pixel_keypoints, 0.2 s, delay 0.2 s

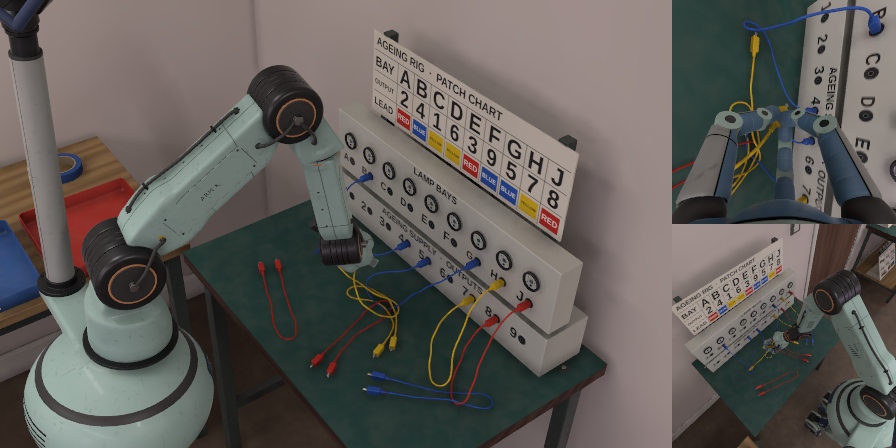R 48 60 1856, 15 7 99, 89 -45 -10, 3, tips 0 -13 145, 2 1 142, -10 8 145. Base. Camera 2090, 0 -78 -63

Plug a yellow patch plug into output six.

R537546488559553482566551479t499516491i489493491m519486486 B500500500
